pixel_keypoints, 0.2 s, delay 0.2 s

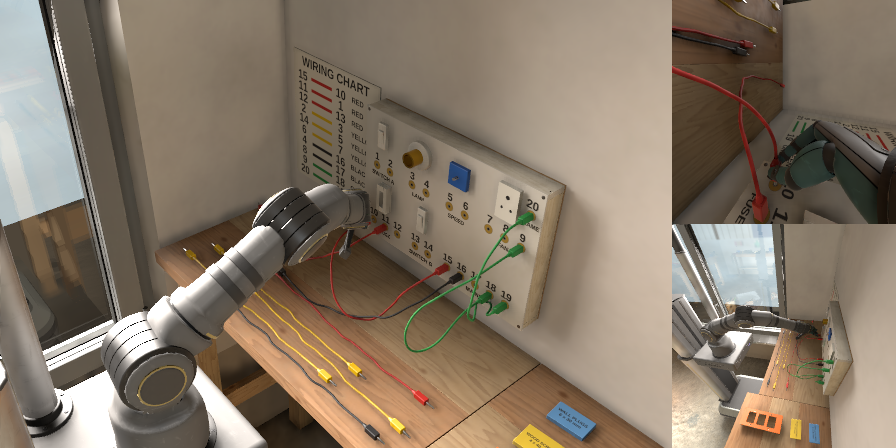R 51 -2 1519, 53 31 79, -67 -42 61, 0, tips 14 31 105, 13 49 106, 6 38 52. Base. Camera 993, 0 -82 -57

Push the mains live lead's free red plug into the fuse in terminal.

R496466505530497505525493502t501521492i504478491m500500500 B500500500
